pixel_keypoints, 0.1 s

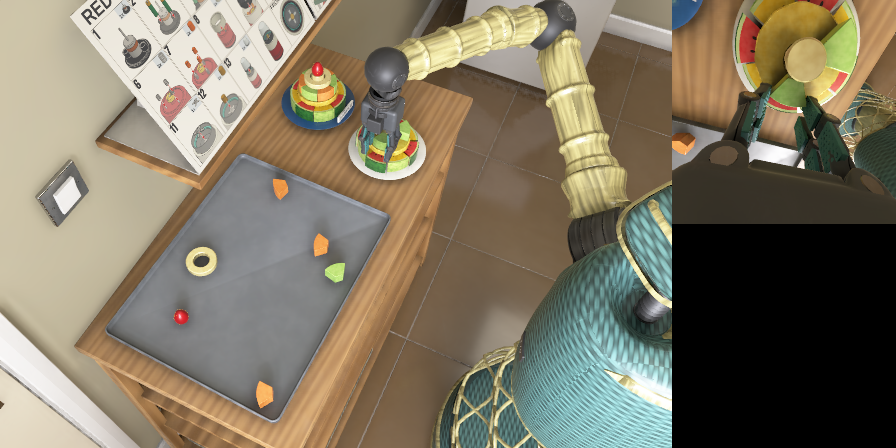R 98 -178 1416, 0 54 84, 90 36 -23, 43. Camera 2036, 1 -54 -84

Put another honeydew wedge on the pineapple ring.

R545327501526374502558391500
